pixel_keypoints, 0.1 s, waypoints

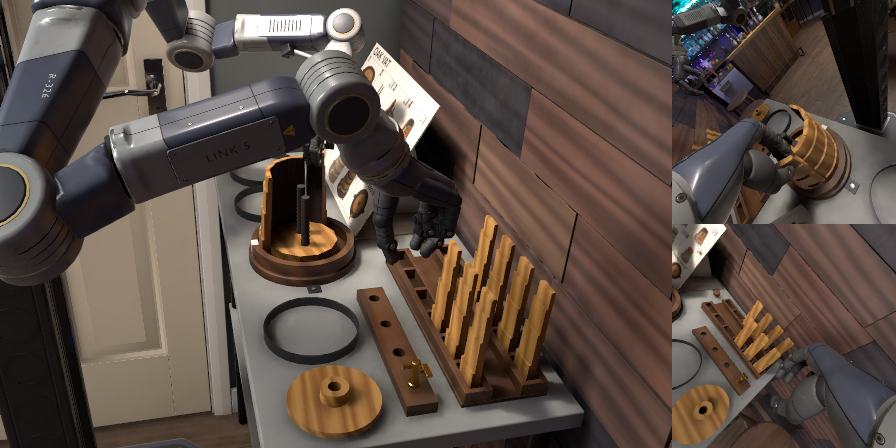R 82 28 818, -3 87 50, 84 -25 48, 26, tips 15 26 124, 24 67 125, 6 67 125, -10 40 66, -21 39 59. L -37 -121 1290, -6 89 44, 24 -42 88, 5, tips 15 -35 124, 24 -54 126, 7 -55 125, -10 -43 56, -22 -42 51. Base. Camera 703, 3 -87 -50

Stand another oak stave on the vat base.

R577392499555541501583527498t500500500r500500500l499501499 L480311496479402497476408501t503485495i498509497m499507496r500500500l500500500 B501500500
